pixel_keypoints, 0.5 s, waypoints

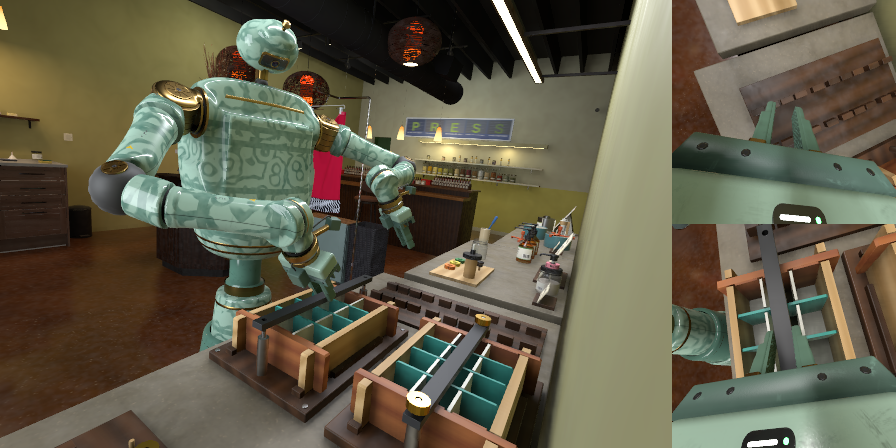R -25 145 734, 29 71 64, 80 18 -57, 23. L 215 56 1043, 41 84 34, 34 21 -92, 24. Base. Camera 1245, 10 -98 -18

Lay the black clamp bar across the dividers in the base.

R468549503484602494491606512 L556475500 B500500500
